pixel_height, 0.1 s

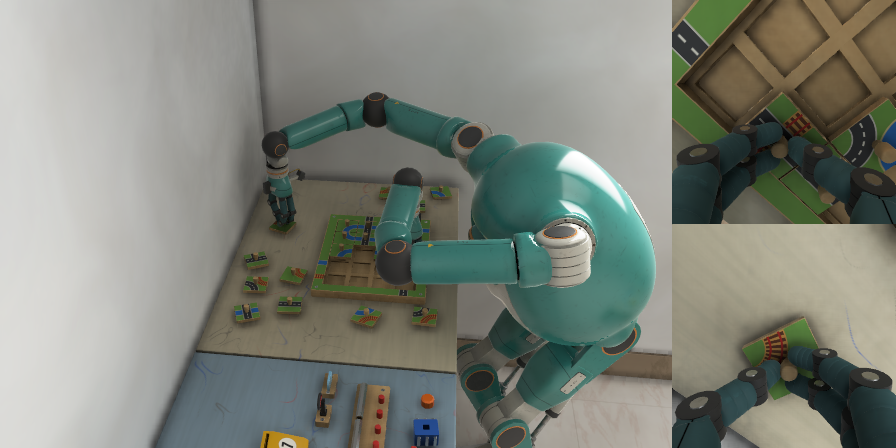R -179 1174 1757, 0 100 0, 62 0 -79, 3, tips 0 -10 146, 12 11 147, -12 8 147. L 152 1165 1537, 0 100 -1, -61 1 80, 3, tips 0 11 145, 12 -10 146, -12 -10 146. Base. Camera 1199, -1 56 83, 100 2 0

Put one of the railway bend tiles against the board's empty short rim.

R280218025500500500497t500503498i500498499m500499499 L404261032500500500497t500498499i500502499m500501500 B500500500
